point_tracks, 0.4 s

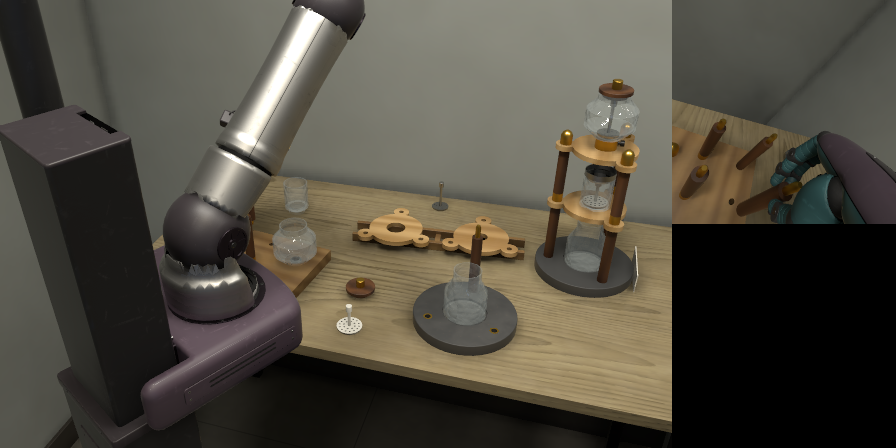R -194 -113 1450, 3 85 52, -70 -35 62, 12, tips 15 32 124, 24 58 125, 6 60 126, -10 42 57, -22 41 51. Base. Camera 848, -3 -85 -52
0: (237.6, 117.4, 1.387)
1: (248.3, 172.4, 1.440)
2: (239.0, 167.7, 1.460)
3: (0.015, 0.032, 0.124)
4: (0.024, 0.058, 0.125)
5: (0.006, 0.060, 0.126)
6: (-0.010, 0.042, 0.057)
7: (-0.022, 0.041, 0.051)
base: (0.000, 0.000, 0.000)

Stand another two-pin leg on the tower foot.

0: (280.9, 99.0, 1.344)
1: (288.3, 155.5, 1.401)
2: (282.3, 152.5, 1.414)
3: (0.015, 0.043, 0.121)
4: (0.023, 0.054, 0.124)
5: (0.006, 0.054, 0.123)
6: (-0.010, 0.043, 0.056)
7: (-0.022, 0.042, 0.051)
